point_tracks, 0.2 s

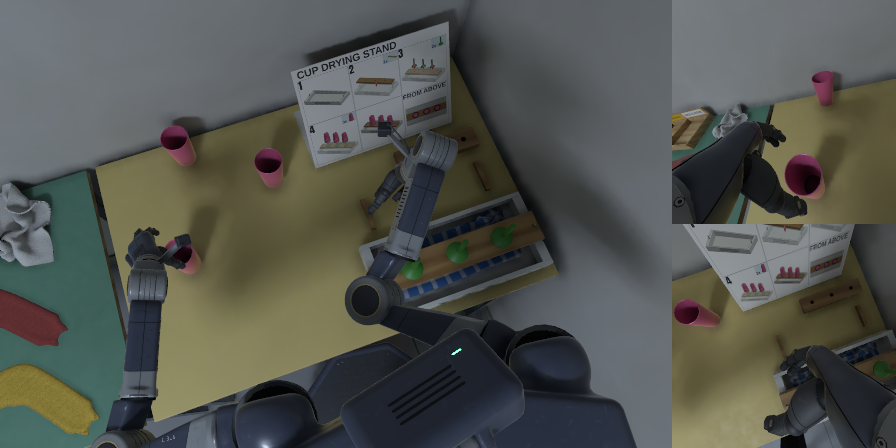R 93 -50 1182, -55 67 50, 32 -39 87, 68, tips 15 5 125, 24 88 125, 6 88 126, -10 40 66, -22 39 60. L -395 61 1231, 17 14 98, 71 67 -22, 88, tips 15 4 124, 23 -98 125, 6 -98 125, -10 -40 66, -21 -39 59. Base. Camera 2173, 0 -31 -95
0: (410.0, 161.8, 1.122)
1: (371.4, 207.6, 1.143)
2: (381.2, 193.9, 1.220)
3: (0.015, 0.005, 0.125)
4: (0.024, 0.088, 0.125)
5: (0.006, 0.088, 0.126)
6: (-0.010, 0.040, 0.066)
7: (-0.022, 0.039, 0.060)
10: (138.6, 243.9, 1.114)
11: (180.7, 264.9, 1.220)
12: (151.1, 233.5, 1.243)
13: (0.015, 0.004, 0.124)
14: (0.023, -0.098, 0.125)
15: (0.006, -0.098, 0.125)
16: (-0.010, -0.040, 0.066)
17: (-0.021, -0.039, 0.059)
base: (0.000, 0.000, 0.000)

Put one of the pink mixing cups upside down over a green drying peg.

0: (404.8, 149.8, 1.134)
1: (360.4, 189.3, 1.134)
2: (369.7, 184.2, 1.217)
3: (0.015, 0.004, 0.125)
7: (-0.021, 0.039, 0.060)
10: (138.4, 243.7, 1.114)
11: (180.5, 264.8, 1.219)
12: (151.0, 233.4, 1.243)
15: (0.006, -0.099, 0.125)
17: (-0.021, -0.039, 0.060)
